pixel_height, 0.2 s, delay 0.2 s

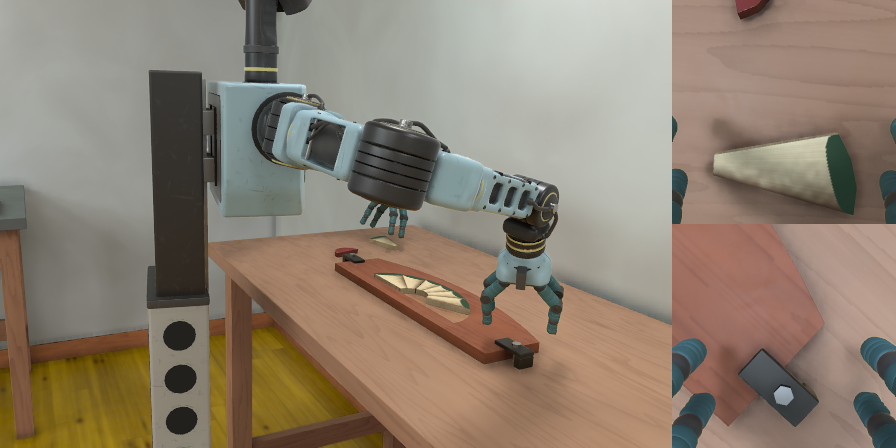R 320 376 996, 12 94 31, 94 -1 -35, 87, tips 19 -52 131, 19 51 131, -19 52 131, -19 -51 131. L 140 397 1713, -29 94 -18, -52 0 86, 112, tips 19 68 130, 19 -68 130, -19 -68 130, -19 68 130. Base. Camera 453, 1 22 97, 100 -3 0

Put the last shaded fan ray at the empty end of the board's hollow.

R519314077500500500501t500500500i500500500m500500500r500500500 L381228050500500500500t500500500i500500500m500500500r500500500
